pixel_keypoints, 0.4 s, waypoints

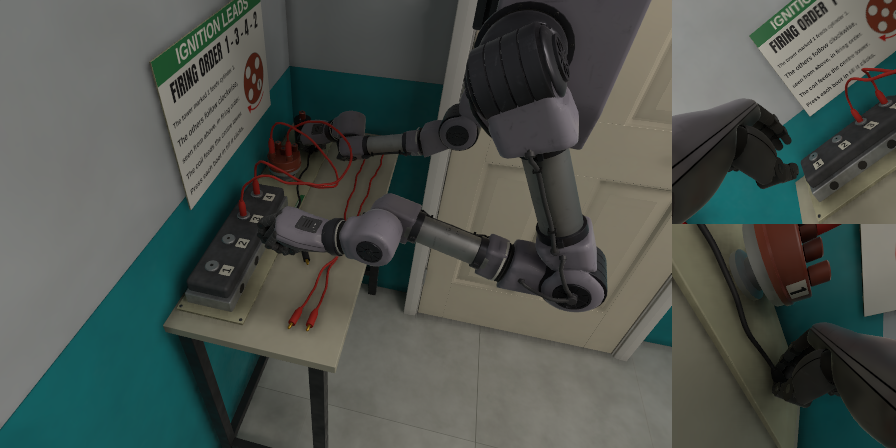R -78 -241 1475, -9 20 98, -98 -17 -5, 13, tips 14 33 124, 22 62 126, 5 61 125, -11 40 66, -27 37 59. L -113 36 891, -54 45 71, 75 64 17, 28, tips 15 -25 124, 22 -68 125, 5 -68 125, -11 -40 66, -27 -38 59. Base. Camera 1647, 1 -74 -68

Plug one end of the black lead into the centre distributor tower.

R476366501478388501472386501t504529488i499482493m500484494r500500495l500500496 L472483500452539500431513499t500500500i500500500m500501500r500500500l500500500 B500500500
